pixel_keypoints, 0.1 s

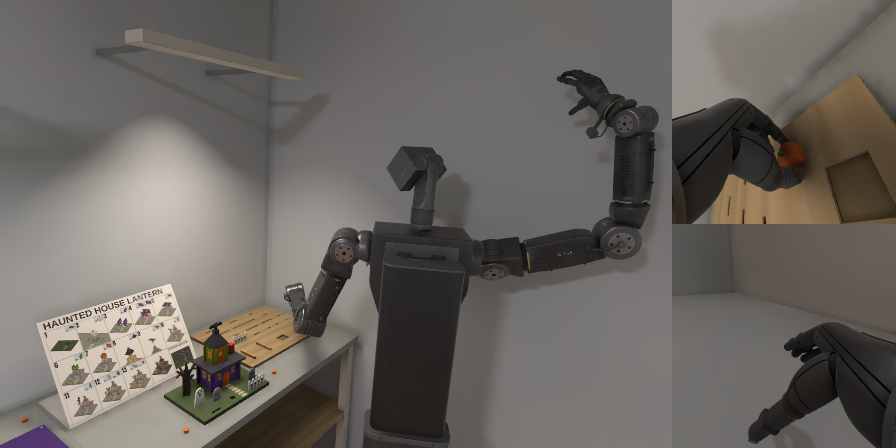R 629 -351 1136, -16 -16 97, -40 -89 -21, 81, tips 13 -10 103, 18 89 104, 3 90 105, -11 90 102, -24 88 86. L -162 416 1789, -24 92 30, -32 21 -92, 16, tips 13 -19 105, 13 -60 106, 5 -37 63, -8 -34 56, -17 -33 50. Base. Camera 818, 6 -98 -21

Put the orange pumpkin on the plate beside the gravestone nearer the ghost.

R762297500i500500500m500500500r500500500l500500500 L468606500461644504462641496t501494499i501506499m500500497r500500497l500500498 B500500500
